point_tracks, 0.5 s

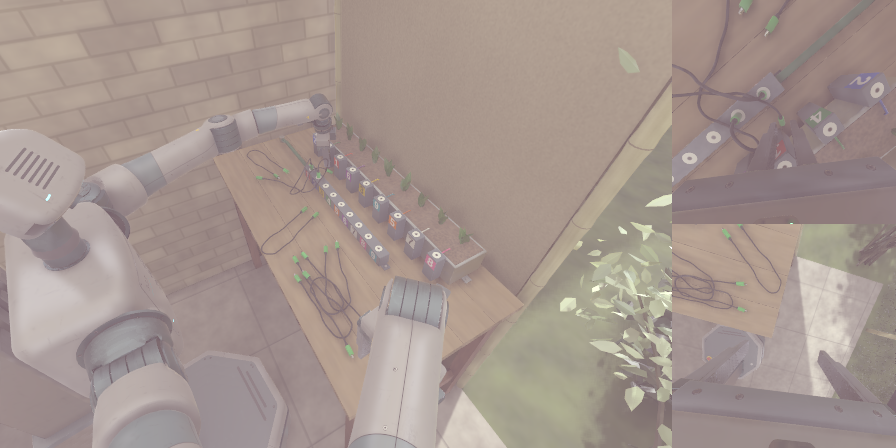R 95 281 593, 1 69 73, 60 58 -56, 128. L -34 -257 1361, 8 55 83, 3 -83 55, 24. Base. Camera 885, -1 -69 -73
0: (396.9, 354.4, 0.506)
1: (361.7, 348.7, 0.635)
2: (419.1, 419.5, 0.552)
10: (323.5, 137.1, 1.262)
11: (326.8, 155.8, 1.374)
12: (326.4, 163.7, 1.349)
base: (0.000, 0.000, 0.000)

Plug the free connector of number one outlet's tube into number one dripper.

0: (396.9, 354.4, 0.506)
1: (361.7, 348.7, 0.635)
2: (419.2, 419.5, 0.552)
10: (324.1, 141.9, 1.279)
11: (326.8, 160.0, 1.391)
12: (326.4, 167.9, 1.366)
base: (0.000, 0.000, 0.001)
